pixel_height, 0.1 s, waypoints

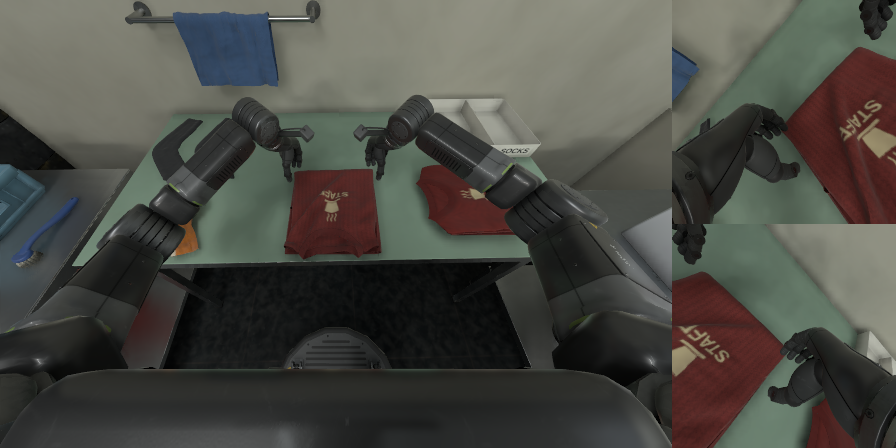R 116 474 513, 0 99 -11, -24 11 97, 55, tips 15 12 125, 21 82 125, 4 82 125, -13 83 122, -28 84 110. L -128 474 507, 0 99 -12, -20 -12 -97, 55, tips 15 -12 125, 21 -82 126, 4 -82 126, -13 -82 122, -27 -84 109. Base. Head 0 54. Camera 578, 0 83 55, 100 0 0

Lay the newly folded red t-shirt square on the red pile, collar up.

R366163088500500501501t500500500i500500500m500501500r500499500l500501500 L296164088500500500499t500500500i500500500m500500500r500500500l499500500 B500500500 E502500
